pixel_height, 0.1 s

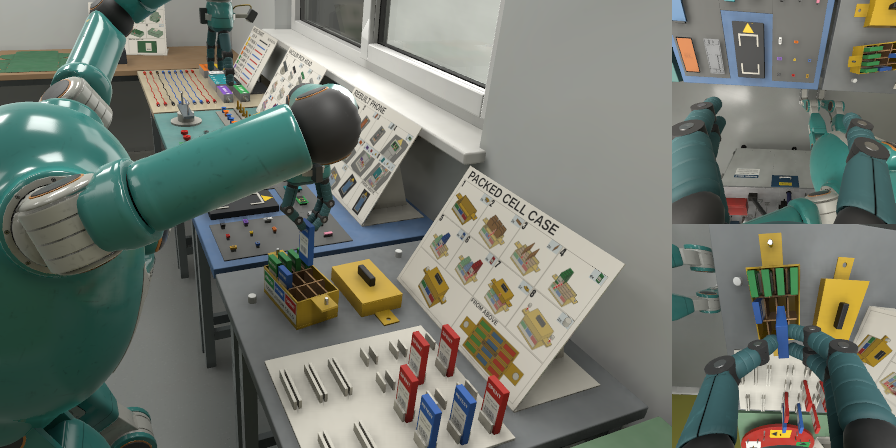R -31 506 969, 3 100 1, 86 -3 52, 6, tips 0 -13 145, 12 10 146, -12 10 147. L -240 291 1266, 0 100 0, 38 -1 -92, 126, tips 0 75 145, 12 -74 147, -12 -74 147. Base. Camera 696, 2 46 89, 100 -5 0

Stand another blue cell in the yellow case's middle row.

R305220188500499500494t500523488i500482491m500482491 L221070405
